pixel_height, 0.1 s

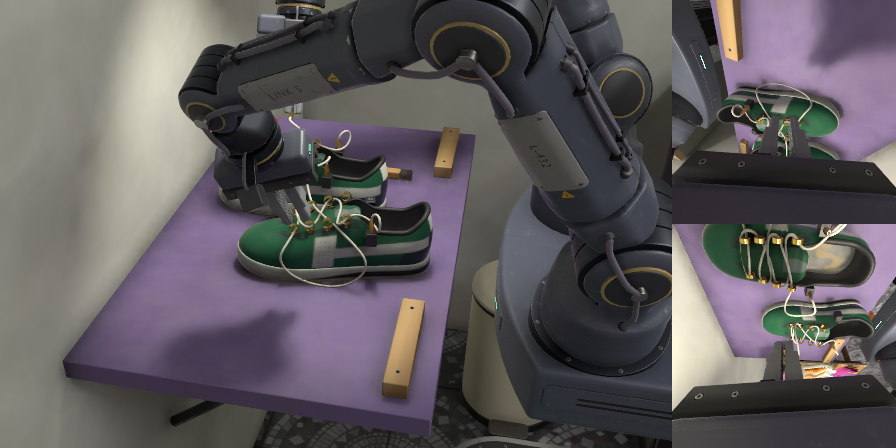R -61 447 1017, -8 90 -44, 100 5 -7, 2. L -52 505 823, 30 88 36, -95 28 10, 13. Base. Camera 645, 0 54 84, 100 0 0

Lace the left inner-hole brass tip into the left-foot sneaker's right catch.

R300136173504508486498 L294211140500500500500 B500500500
